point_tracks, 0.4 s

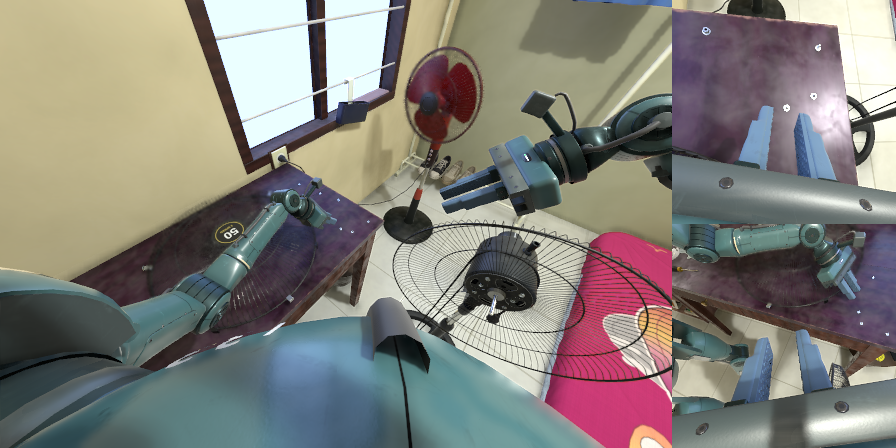R 190 -41 377, -76 31 58, 19 -74 65, 24. L -20 -19 771, 55 20 81, 59 60 -54, 22. Base. Head 11 49. Camera 1394, 0 -66 -75
0: (541.6, 165.1, 0.308)
1: (450.9, 207.2, 0.363)
2: (447.4, 189.6, 0.391)
10: (306.2, 208.6, 0.673)
11: (332.8, 221.1, 0.759)
12: (325.6, 213.9, 0.782)
base: (0.000, 0.000, 0.000)
head: (0.200, 0.850)

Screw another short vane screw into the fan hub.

0: (541.7, 165.3, 0.308)
1: (451.0, 207.3, 0.363)
2: (447.5, 189.7, 0.391)
10: (323.5, 214.2, 0.710)
11: (345.9, 226.4, 0.798)
12: (338.5, 219.4, 0.821)
head: (0.201, 0.847)
